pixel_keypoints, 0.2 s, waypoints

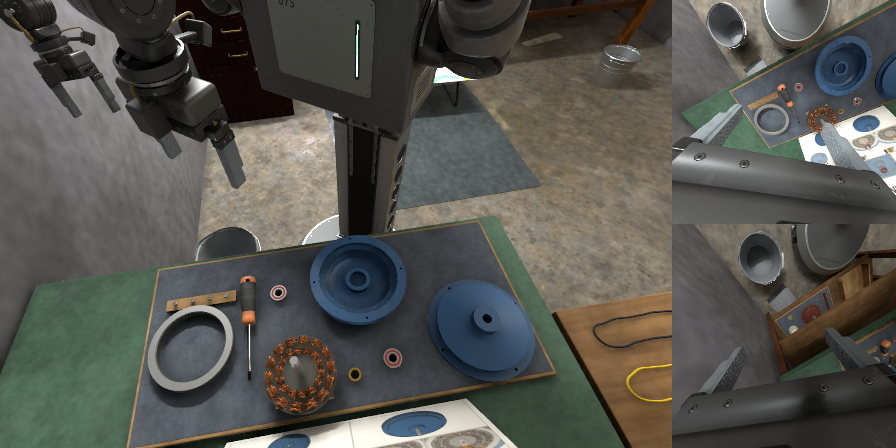R -581 -277 802, 19 74 64, 96 -2 -26, 110. L -182 -84 457, 4 58 81, 86 39 -32, 110. Base. Camera 672, -4 -58 -81

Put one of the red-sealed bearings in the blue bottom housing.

R238271531252356513296336526 L327286500 B500500500
